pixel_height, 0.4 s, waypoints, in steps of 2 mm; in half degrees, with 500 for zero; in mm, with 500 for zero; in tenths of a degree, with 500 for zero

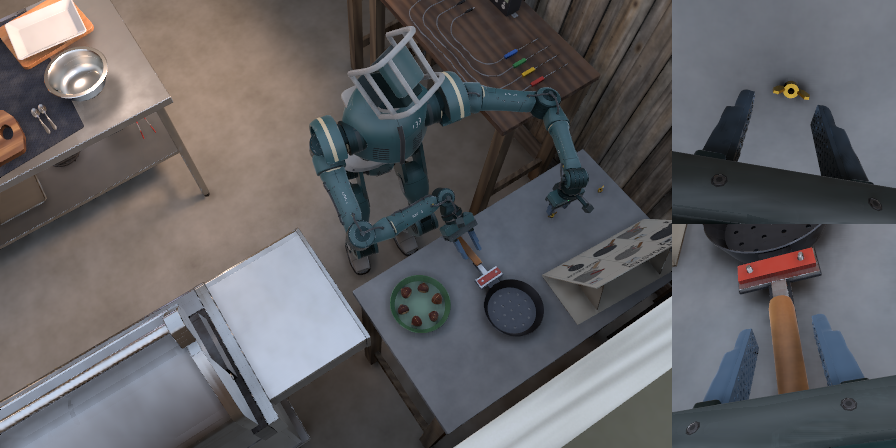R 336 1884 749, 45 58 -68, -83 1 -55, 46. L 641 1894 903, 0 100 0, -91 0 -41, 48. Base. Camera 2849, -5 91 41, 100 6 0

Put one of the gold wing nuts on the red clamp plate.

R470251477500500500500 L556207477 B500500500
